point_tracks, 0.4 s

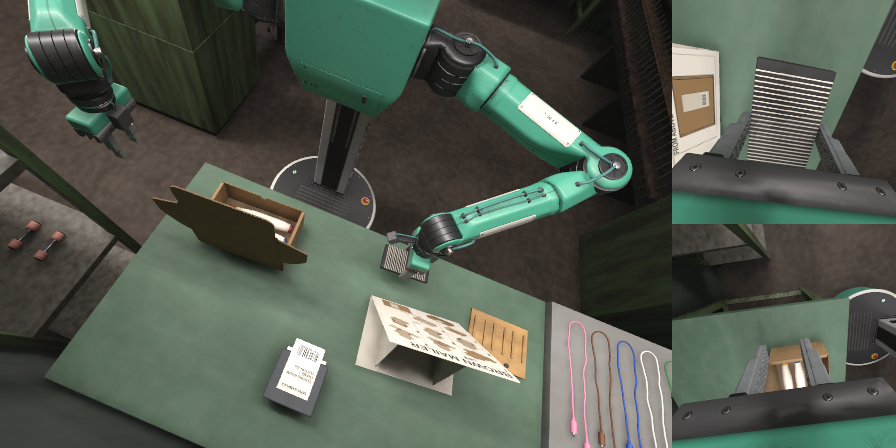R -459 -174 658, -17 43 89, 30 -84 46, 38. L 203 110 861, -16 43 89, 28 -84 46, 74. Base. Camera 864, 15 -43 -89
0: (95.7, 100.3, 0.551)
1: (117.0, 153.2, 0.644)
2: (133.4, 134.4, 0.671)
10: (423.2, 246.1, 0.754)
11: (408.4, 246.9, 0.882)
12: (402.7, 276.6, 0.839)
base: (0.000, 0.000, 0.000)

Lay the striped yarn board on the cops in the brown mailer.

0: (95.7, 100.1, 0.551)
1: (117.0, 153.1, 0.644)
2: (133.4, 134.3, 0.671)
10: (380.1, 224.6, 0.736)
11: (371.1, 229.2, 0.863)
12: (363.6, 257.2, 0.821)
base: (0.000, 0.000, 0.001)
